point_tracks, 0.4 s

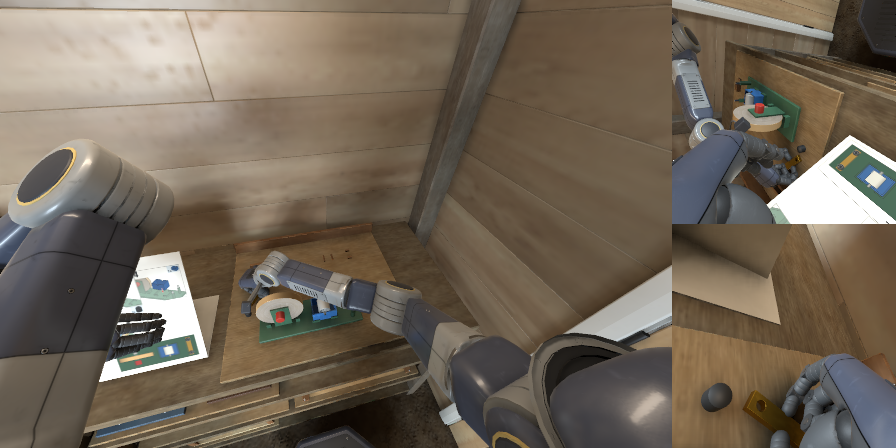R -256 233 740, 4 67 74, -92 -26 28, 5, tips 18 32 106, 19 61 107, 6 44 66, -10 40 59, -21 40 53. L -421 219 444, -20 18 96, -97 -18 -16, 96, tips 15 12 123, 21 -106 124, 4 -106 125, -13 -107 122, -28 -104 102. Base. Camera 1513, 0 -75 -66
0: (245.2, 275.2, 0.652)
1: (260.6, 294.7, 0.737)
2: (254.3, 292.1, 0.744)
3: (0.018, 0.032, 0.106)
4: (0.019, 0.061, 0.107)
5: (0.006, 0.044, 0.066)
6: (-0.010, 0.040, 0.059)
7: (-0.021, 0.040, 0.053)
10: (64.2, 356.9, 0.329)
11: (89.2, 330.3, 0.435)
12: (155.1, 335.9, 0.454)
13: (0.015, 0.012, 0.123)
14: (0.021, -0.106, 0.124)
15: (0.004, -0.106, 0.125)
16: (-0.013, -0.107, 0.122)
17: (-0.028, -0.104, 0.102)
base: (0.000, 0.000, 0.000)

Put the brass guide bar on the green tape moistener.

0: (241.2, 263.3, 0.614)
1: (257.3, 285.1, 0.700)
2: (252.0, 283.0, 0.706)
3: (0.019, 0.045, 0.099)
4: (0.021, 0.045, 0.099)
5: (0.006, 0.045, 0.063)
6: (-0.011, 0.042, 0.057)
7: (-0.021, 0.041, 0.052)
10: (64.2, 356.8, 0.329)
11: (89.2, 330.3, 0.435)
12: (155.0, 335.9, 0.454)
